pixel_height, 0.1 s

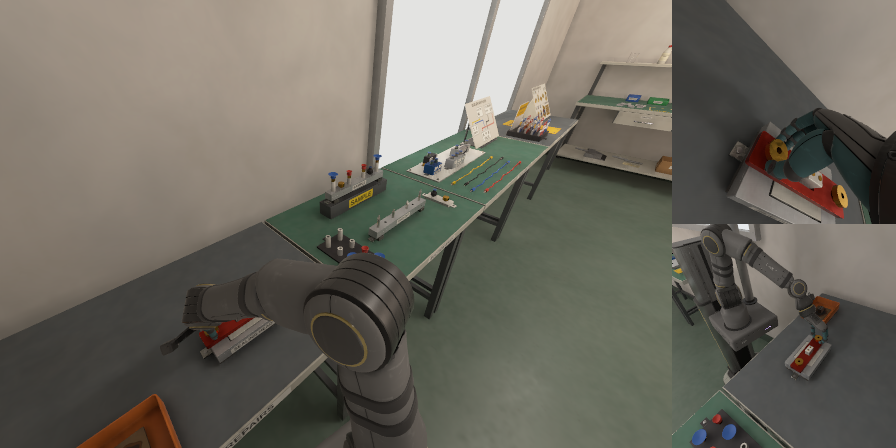R -290 560 366, 0 100 0, -57 0 82, 26, tips 13 20 104, 18 58 105, 3 58 105. Base. Camera 625, 0 58 82, 100 0 0

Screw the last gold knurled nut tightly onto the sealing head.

R211328066500507500495t500501500i500499500m500495500 B500500500
